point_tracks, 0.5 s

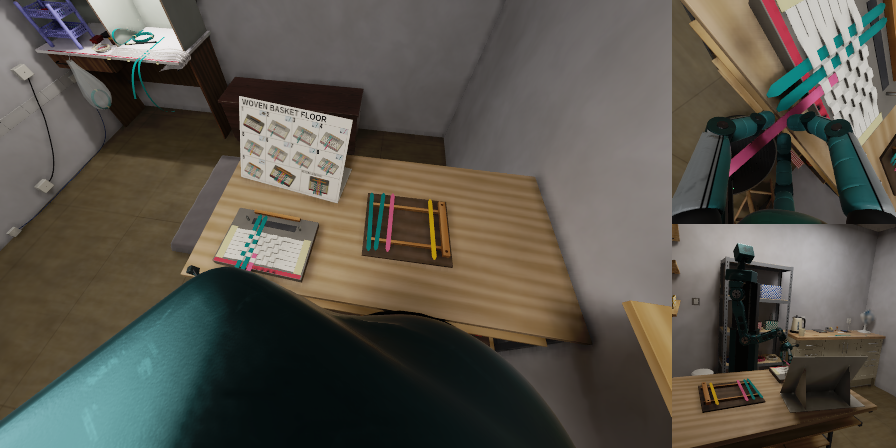R -286 184 739, 12 4 99, 94 -31 -10, 19, tips 0 -21 152, 11 7 149, -17 10 152. Base. Head 44 58. Camera 766, 0 -53 -85
0: (215.8, 293.9, 0.620)
1: (233.9, 286.0, 0.741)
2: (245.8, 282.2, 0.736)
3: (0.000, -0.021, 0.152)
4: (0.011, 0.007, 0.149)
5: (-0.017, 0.010, 0.152)
base: (0.000, 0.000, 0.000)
head: (0.776, 1.016)

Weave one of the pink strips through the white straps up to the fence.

0: (212.4, 301.5, 0.611)
1: (230.1, 292.6, 0.732)
2: (244.6, 288.0, 0.727)
3: (0.000, -0.022, 0.153)
4: (0.020, 0.011, 0.153)
5: (-0.019, 0.011, 0.152)
